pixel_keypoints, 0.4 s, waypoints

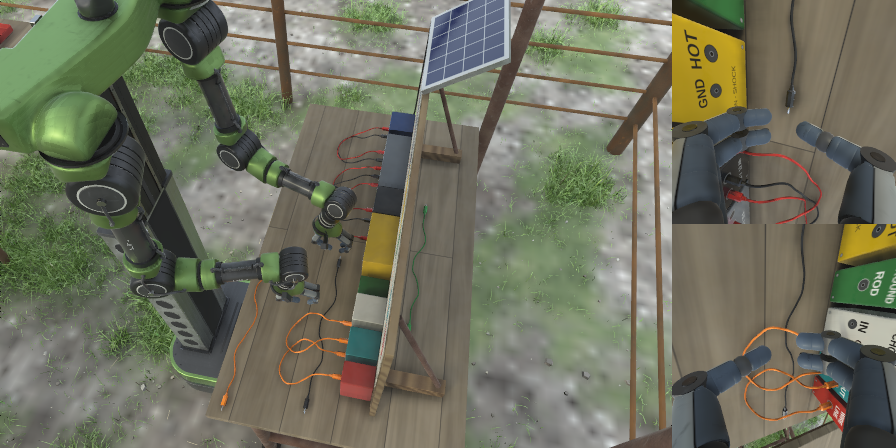R -92 226 1411, 37 49 79, 93 -18 -32, 24, tips 0 -21 130, 12 20 130, -12 20 130. L 2 82 1541, 24 63 74, -95 0 32, 24, tips 0 21 130, 12 -20 130, -12 -20 131. Base. Camera 2248, 0 -56 -83

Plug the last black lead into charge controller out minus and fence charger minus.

R451586507462610508477608506t500500500i500500500m500500500 L495510506497541507507542510t500500500i500500500m500500500 B500500500
